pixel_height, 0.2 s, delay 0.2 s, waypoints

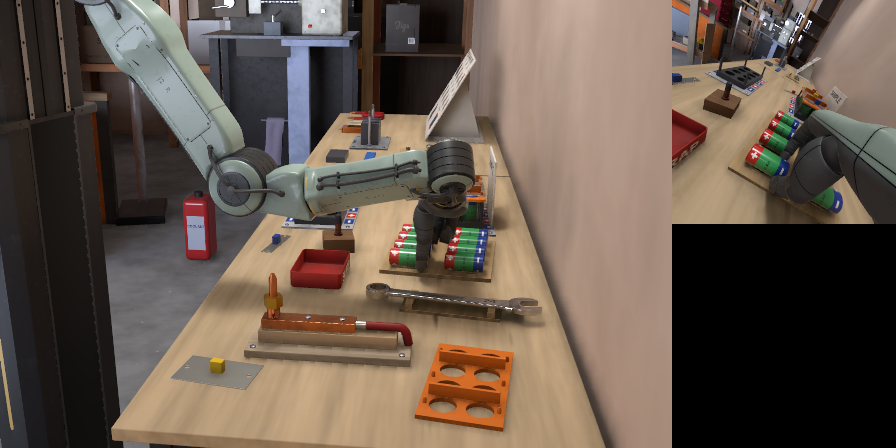R 159 479 1313, -11 98 19, 22 -16 96, 15, tips 20 32 149, 20 79 150, 8 52 89, -13 48 80. Base. Camera 513, 0 31 95, 100 0 0

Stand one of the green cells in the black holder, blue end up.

R422251038500500501485t502520494i503481494m500500496r500500497 B500500500
